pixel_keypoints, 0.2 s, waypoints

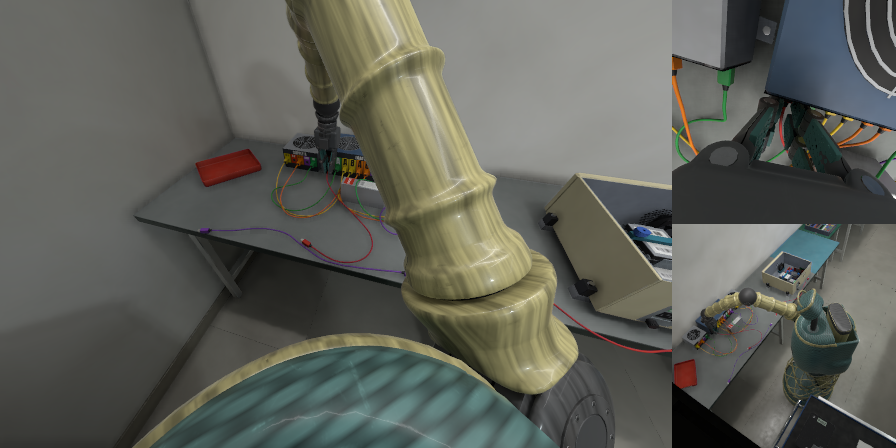R -30 -219 857, 0 70 71, 96 20 -19, 12. Base. Head -27 46. Camera 527, 0 -69 -72

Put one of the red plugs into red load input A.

R491369497485412500496415498 B500500500 E501500
